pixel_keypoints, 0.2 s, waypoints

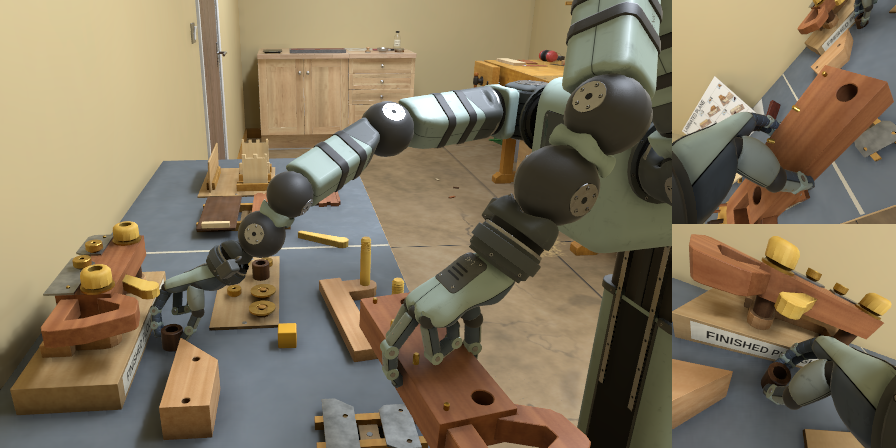R -245 164 866, -23 97 -1, -94 -22 26, 25, tips 13 21 104, 20 58 105, 6 59 105, -8 35 48. L 95 135 555, -1 93 36, 96 -9 26, 66, tips 13 -2 104, 20 -80 105, 5 -80 105, -9 -36 47. Base. Camera 1357, 0 -93 -37

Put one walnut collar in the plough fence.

R359542501349662502331654497t501515496i499492498m500492497r500500500 L606535500630696496563714503t502460493i499521500m499520497r500500500 B500500500
